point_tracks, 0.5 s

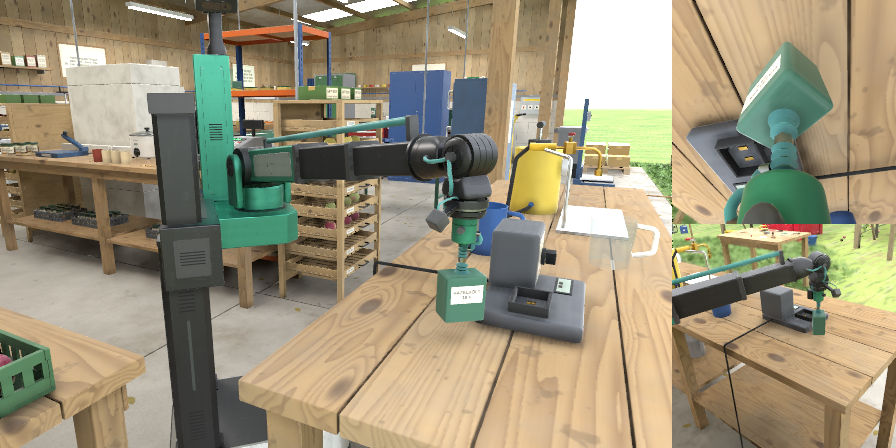R 209 80 783, 0 97 25, -88 -11 45, 0. Camera 393, 0 -97 -24
0: (465.2, 200.5, 0.753)
1: (466.5, 271.9, 0.778)
2: (454.4, 270.0, 0.787)

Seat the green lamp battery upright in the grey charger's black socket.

0: (521.3, 177.5, 0.796)
1: (520.3, 245.2, 0.825)
2: (509.3, 245.4, 0.824)
